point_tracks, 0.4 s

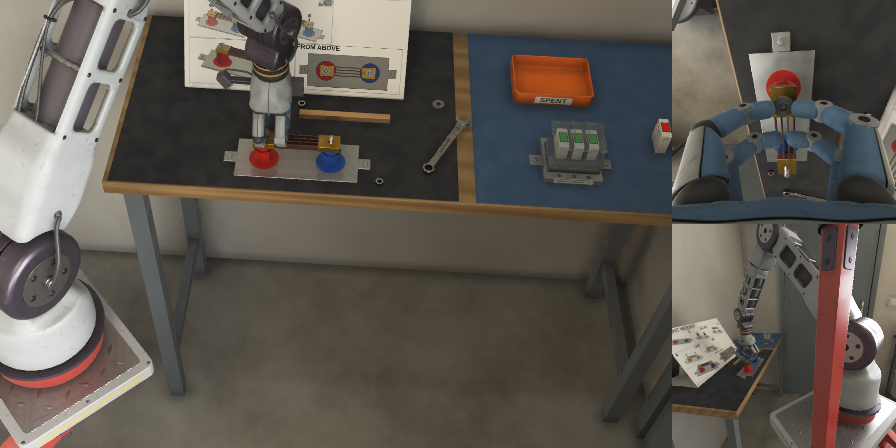R -109 -156 1620, -3 62 78, 8 -78 62, 15, tips 18 -16 131, 18 15 130, -18 10 128, -18 -10 128. Base. Camera 2095, 3 -62 -78
0: (270.7, 83.1, 1.526)
1: (271.3, 141.1, 1.609)
2: (273.6, 126.5, 1.631)
3: (0.018, -0.016, 0.131)
4: (0.018, 0.015, 0.130)
5: (-0.018, 0.010, 0.128)
6: (-0.018, -0.010, 0.128)
base: (0.000, 0.000, 0.000)

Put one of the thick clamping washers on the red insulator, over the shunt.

0: (270.8, 86.1, 1.531)
1: (271.8, 140.7, 1.619)
2: (273.2, 132.2, 1.632)
3: (0.018, -0.012, 0.129)
4: (0.018, 0.010, 0.128)
